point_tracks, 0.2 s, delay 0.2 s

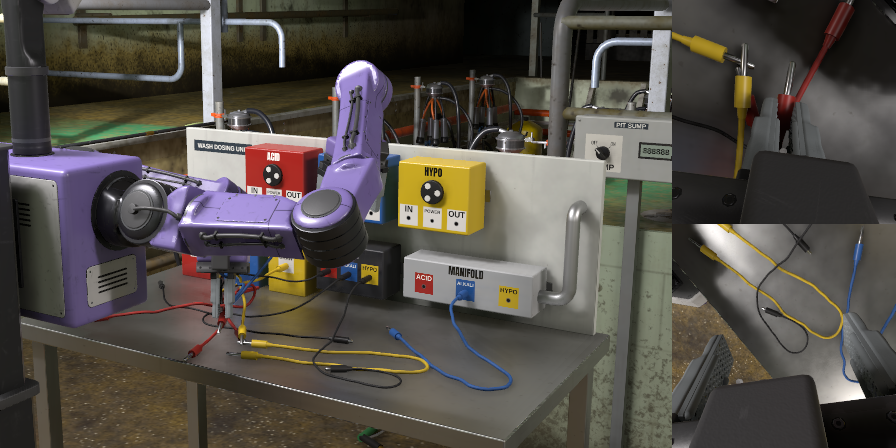R 22 -30 1640, -12 92 38, 83 -12 54, 94. L -214 166 1802, -1 100 -6, -100 -1 4, 13. Base. Camera 610, 0 -98 -22
0: (356.3, 139.2, 1.595)
1: (319.8, 209.2, 1.609)
2: (374.4, 202.0, 1.671)
10: (222.8, 247.2, 1.809)
11: (213.0, 310.6, 1.802)
12: (230.2, 310.8, 1.801)
base: (0.000, 0.000, 0.000)

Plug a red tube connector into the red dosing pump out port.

0: (356.1, 139.4, 1.594)
1: (319.5, 209.5, 1.609)
2: (374.1, 202.2, 1.671)
10: (205.6, 199.1, 1.778)
11: (210.8, 263.1, 1.762)
12: (220.9, 261.7, 1.772)
